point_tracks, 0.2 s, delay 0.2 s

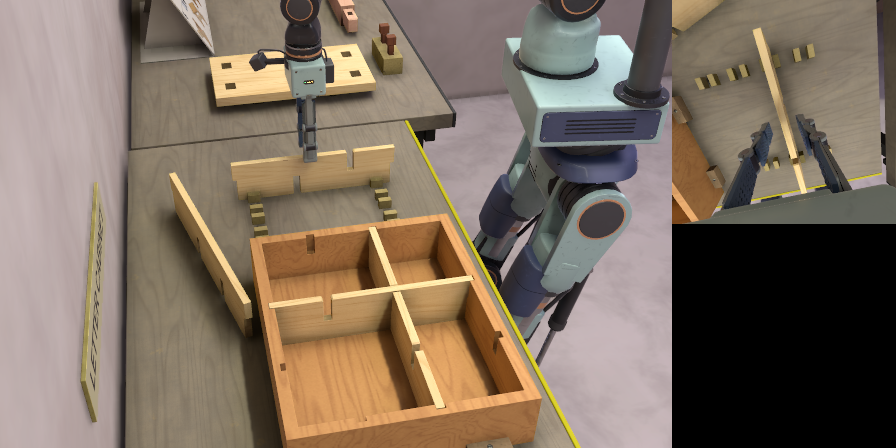R -54 -150 1554, 1 80 60, -19 -59 79, 44. Base. Camera 920, -1 -80 -60
0: (304.1, 85.1, 1.482)
1: (309.3, 151.7, 1.529)
2: (303.6, 134.0, 1.580)
base: (0.000, 0.000, 0.000)

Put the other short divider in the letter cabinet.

0: (304.6, 105.0, 1.505)
1: (308.1, 164.2, 1.568)
2: (306.0, 157.5, 1.587)
